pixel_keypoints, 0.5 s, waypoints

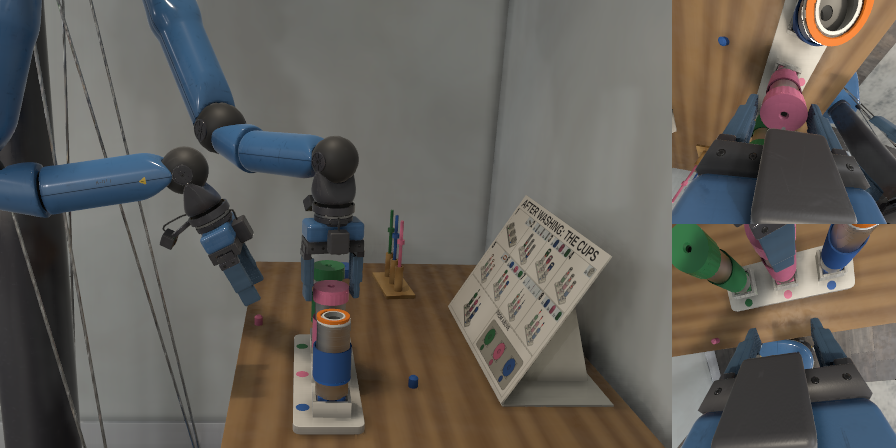R -142 104 1152, 44 85 30, 4 31 -95, 73. L -8 112 1156, -3 96 27, -97 4 -25, 70. Base. Camera 586, 3 -96 -27

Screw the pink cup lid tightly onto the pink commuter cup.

R381501500 L496495500487611473502584526 B500500500
